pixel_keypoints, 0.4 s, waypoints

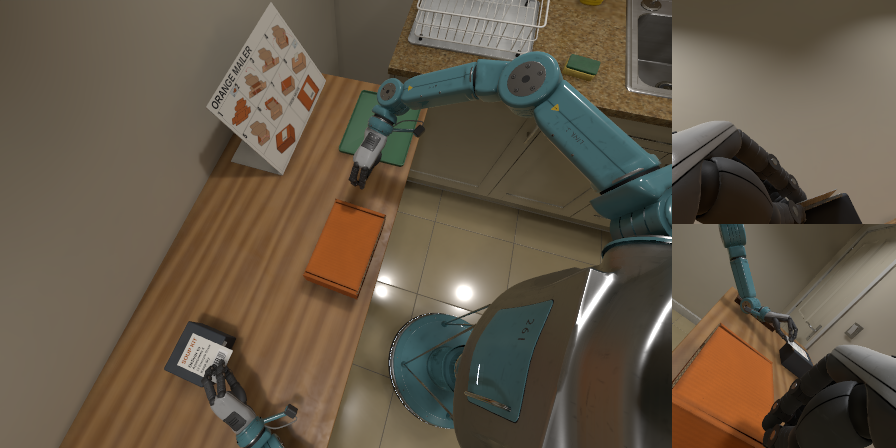R 67 -109 823, -13 62 77, -57 59 -57, 0, tips 15 42 124, 22 51 126, 4 49 125. L -269 337 730, -45 -58 68, 49 47 73, 0, tips 15 -42 124, 23 -51 125, 4 -58 125. Base. Camera 1762, -7 -38 -92

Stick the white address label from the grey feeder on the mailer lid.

R534382500t500504499i499497499m500500500 L402795478393718481387716481t503483493i497514493m500507497 B500500500
